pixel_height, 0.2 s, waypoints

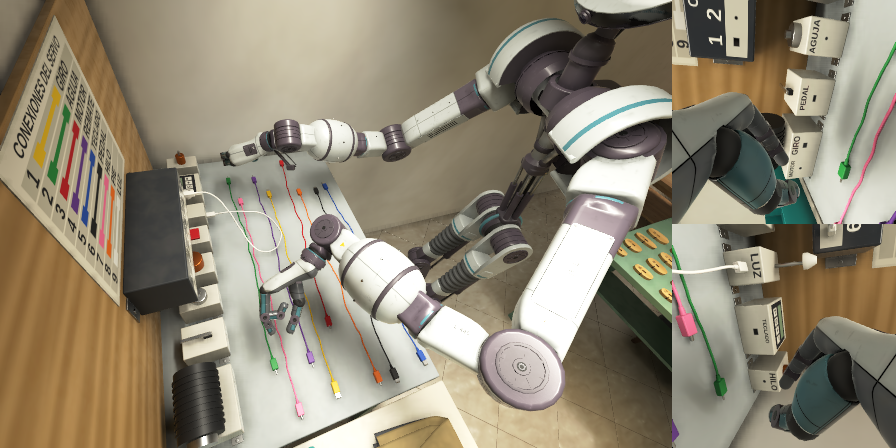R -261 736 877, -49 65 59, -80 -5 -60, 12, tips 22 36 153, 23 81 155, 9 55 93. L -26 736 280, 8 64 -76, 99 5 15, 11, tips 22 -36 154, 23 -81 155, 9 -54 93. Base. Camera 869, 11 76 64, 99 -14 0

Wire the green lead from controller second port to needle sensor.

R228165096500517500501t500500500i499500500m500500500 L276341095500481500499t500500500i500500500m500500500 B500500500
